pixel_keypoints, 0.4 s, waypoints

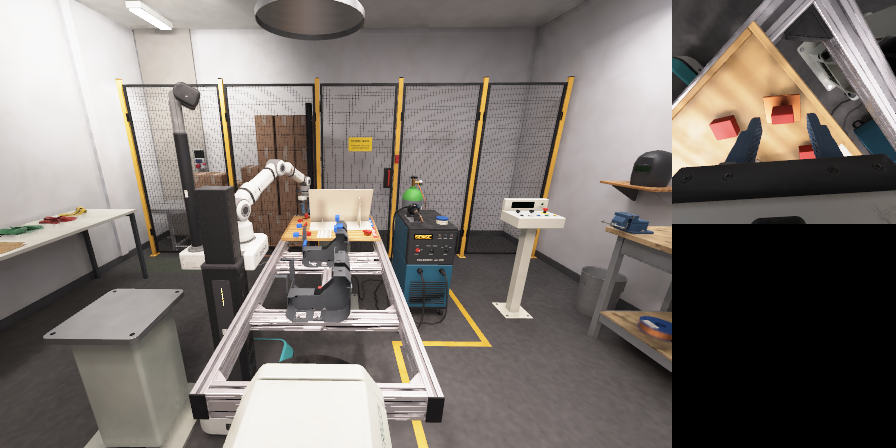R -223 -95 2094, 1 95 30, 60 -25 76, 51. Base. Camera 638, 0 -96 -30

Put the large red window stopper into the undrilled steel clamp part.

R469461503466486504473483504 B500500500
